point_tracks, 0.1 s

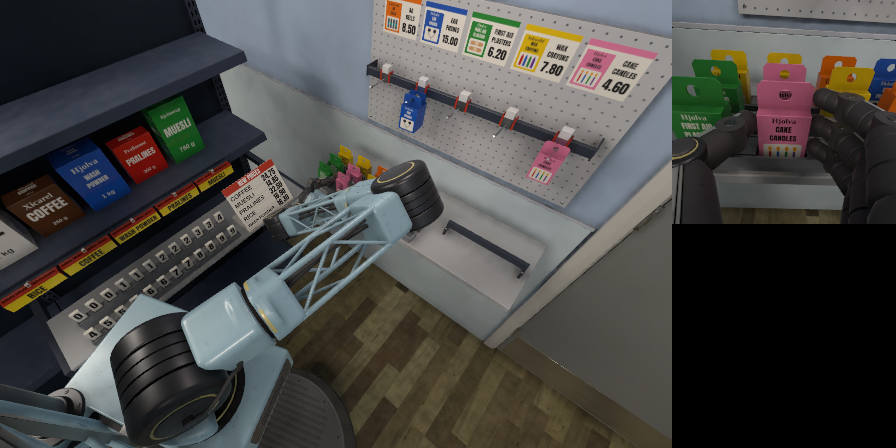R 16 -135 1112, 67 -50 55, 74 51 -44, 54, tips 0 -40 176, 30 37 178, 0 38 178, -30 38 178. Base. Camera 835, -4 -62 -78
0: (315.5, 200.5, 1.046)
1: (331.8, 180.3, 1.128)
2: (347.3, 189.9, 1.095)
3: (0.000, -0.040, 0.176)
4: (0.030, 0.037, 0.178)
5: (0.000, 0.038, 0.178)
6: (-0.030, 0.038, 0.178)
base: (0.000, 0.000, 0.000)

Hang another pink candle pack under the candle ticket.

0: (315.4, 200.5, 1.046)
1: (333.5, 181.5, 1.124)
2: (345.3, 188.8, 1.099)
3: (0.000, -0.032, 0.174)
4: (0.030, 0.032, 0.178)
5: (0.000, 0.034, 0.178)
6: (-0.030, 0.034, 0.177)
